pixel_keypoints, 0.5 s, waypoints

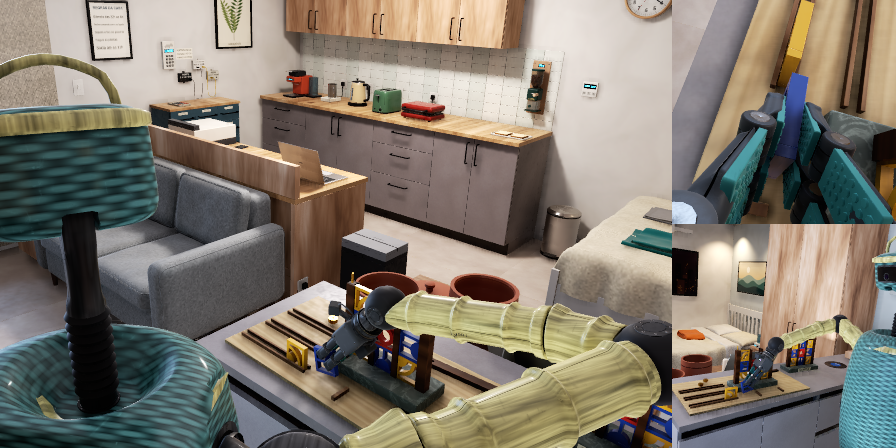R -13 296 1291, -49 57 66, 68 -23 70, 11. Base. Camera 821, 4 -93 -36

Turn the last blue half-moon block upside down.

R497627529487695510493690504 B500500500
